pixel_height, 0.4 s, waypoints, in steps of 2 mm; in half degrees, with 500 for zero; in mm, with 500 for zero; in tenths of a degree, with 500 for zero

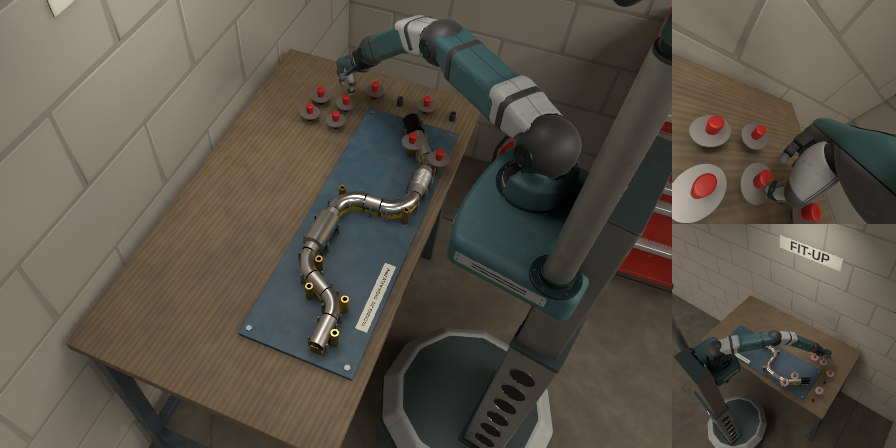R 31 1221 1429, 0 100 0, -45 0 89, 18, tips 15 24 124, 15 70 126, 6 43 74. Base. Camera 2162, 0 80 60, 100 0 0

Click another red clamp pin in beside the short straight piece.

R345098448500500500501t500500500i500500500m500500500 B500500500
